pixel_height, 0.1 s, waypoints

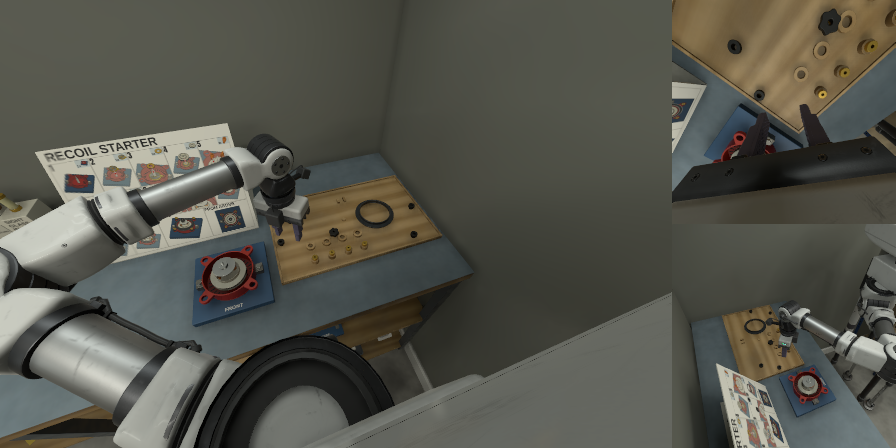R -119 471 370, -1 100 1, 95 1 -32, 44. Base. Camera 571, 0 76 65, 100 0 0

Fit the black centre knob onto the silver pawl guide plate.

R321224075501446499500 B500500500
